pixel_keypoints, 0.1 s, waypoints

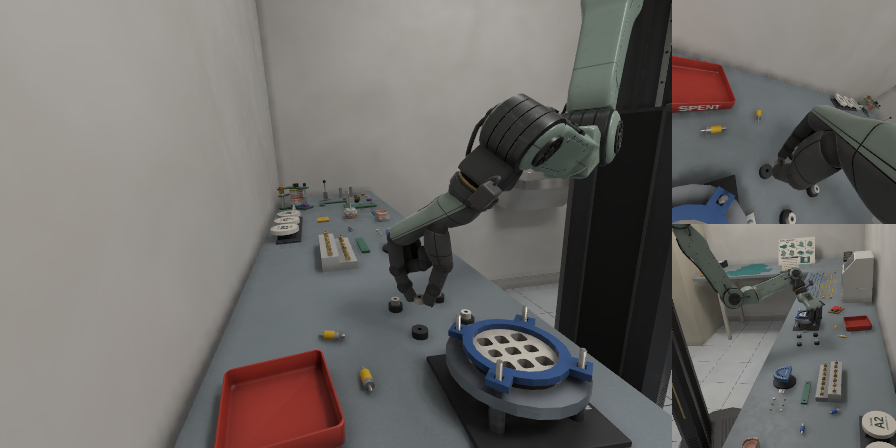R 131 108 494, 9 96 25, -77 -9 64, 1, tips 19 42 149, 21 71 150, 8 54 76, -13 51 67. Camera 317, -8 -96 -25

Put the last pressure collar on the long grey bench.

R581529531587636533577632527t501512497i501490498m500499501r500499501
